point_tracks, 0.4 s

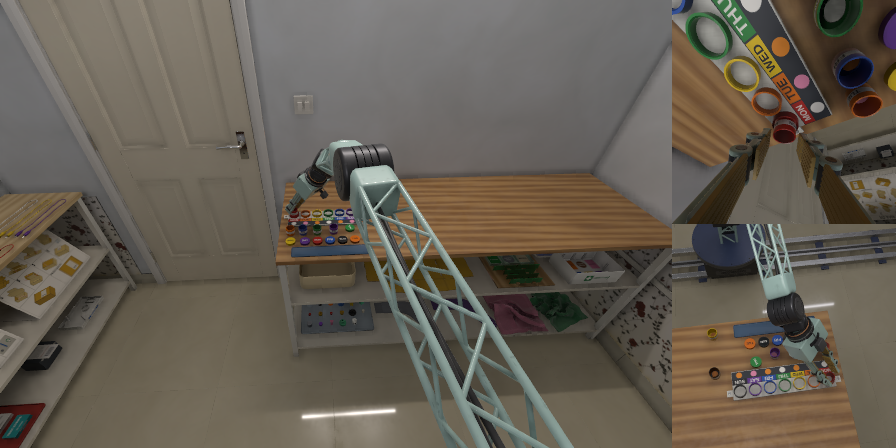R -195 -83 1394, -46 43 78, -59 50 -63, 46. Camera 870, 0 -78 -62
0: (302.8, 192.0, 1.300)
1: (297.7, 201.9, 1.414)
2: (288.1, 208.5, 1.373)

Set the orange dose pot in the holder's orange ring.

0: (301.8, 186.8, 1.260)
1: (296.6, 197.4, 1.374)
2: (286.7, 204.1, 1.333)
